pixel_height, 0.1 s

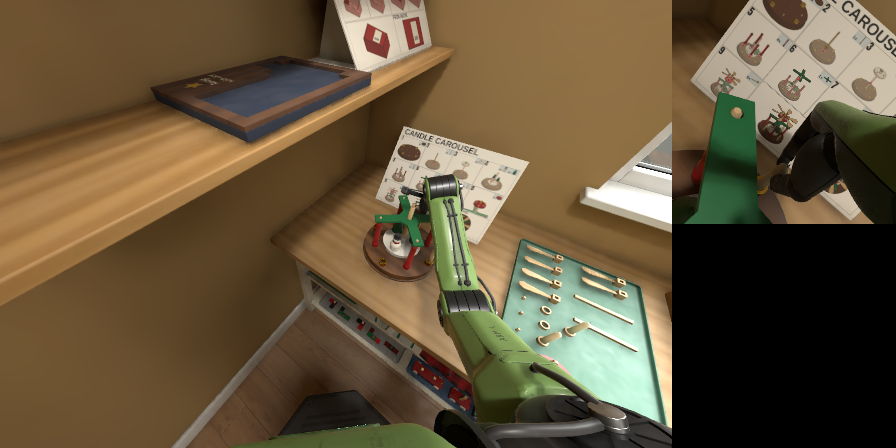R 296 541 543, 1 100 2, 46 -2 89, 3, tips 15 33 124, 16 58 126, 6 44 68, -10 41 61. Base. Camera 642, 0 73 68, 100 0 0

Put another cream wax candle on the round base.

R421215097500500500497t501505499i501494498m500500500r500500499 B500500500
